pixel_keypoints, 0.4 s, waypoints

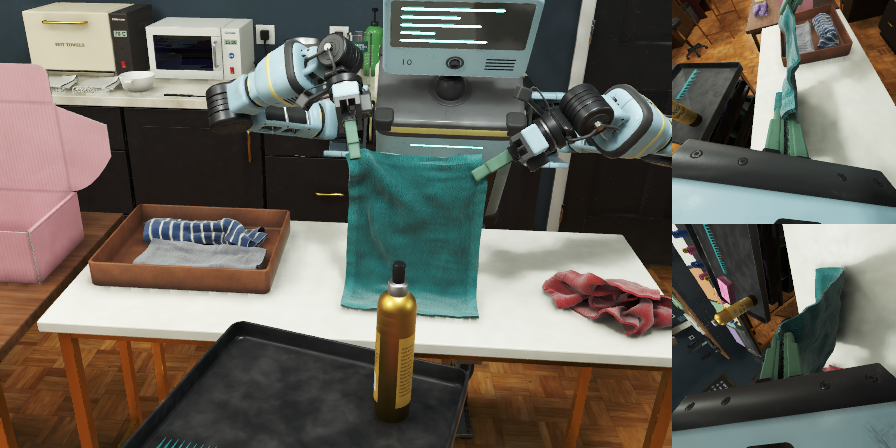R 35 -127 1213, 13 95 -30, 7 29 95, 3. L 258 -91 1186, -84 50 22, 24 -3 97, 3. Base. Camera 1477, 1 -90 -43

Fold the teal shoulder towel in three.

R511319528520405538520410542 L696381537639434542637433539 B500500500
